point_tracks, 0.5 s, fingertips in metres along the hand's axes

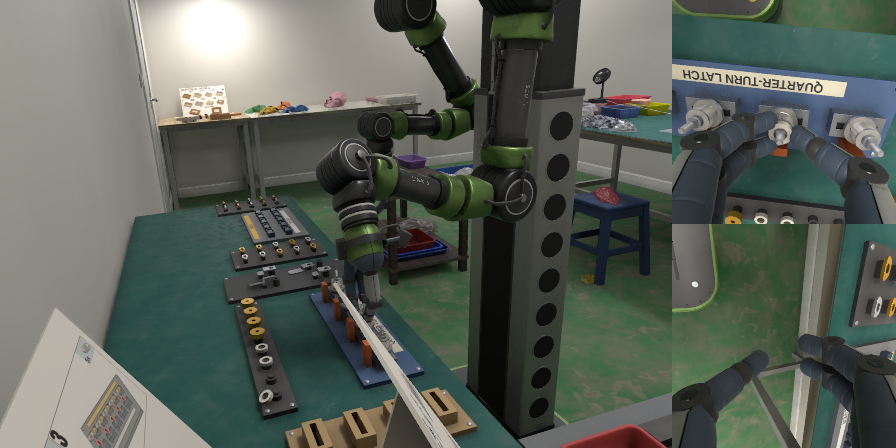R 76 -28 1357, -37 93 8, -81 -28 -52, 26, tips 0 -22 145, 12 21 147, -12 21 147. L 47 141 826, 5 93 38, 30 34 -89, 9, tips 0 13 144, 12 -14 146, -12 -12 146. Base. Camera 450, -6 -95 -31
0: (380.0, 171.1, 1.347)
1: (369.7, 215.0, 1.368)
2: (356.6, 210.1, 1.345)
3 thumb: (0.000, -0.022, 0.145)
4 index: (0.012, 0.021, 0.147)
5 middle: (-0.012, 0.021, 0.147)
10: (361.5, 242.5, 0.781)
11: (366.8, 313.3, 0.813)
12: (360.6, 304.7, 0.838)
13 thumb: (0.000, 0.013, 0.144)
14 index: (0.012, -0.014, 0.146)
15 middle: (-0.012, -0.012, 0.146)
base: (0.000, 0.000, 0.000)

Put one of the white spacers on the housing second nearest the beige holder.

0: (380.0, 171.1, 1.347)
1: (369.7, 215.0, 1.368)
2: (356.6, 210.0, 1.345)
4 index: (0.012, 0.020, 0.147)
10: (361.7, 242.5, 0.781)
11: (367.4, 314.1, 0.811)
12: (360.2, 304.0, 0.841)
13 thumb: (0.000, 0.016, 0.145)
14 index: (0.012, -0.017, 0.146)
15 middle: (-0.012, -0.015, 0.146)
